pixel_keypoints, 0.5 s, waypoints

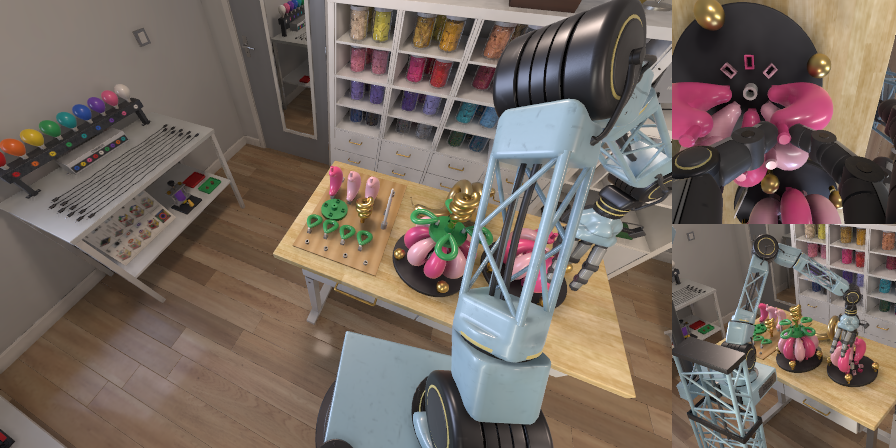R 656 91 748, -3 69 72, -42 65 -64, 7, tips 0 -17 175, 30 94 177, 0 13 178, -30 102 174. Base. Camera 848, 0 -61 -79

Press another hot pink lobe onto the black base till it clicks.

R746507515716544510718550517t500511495i500501500m500480491r500505496 B500500500
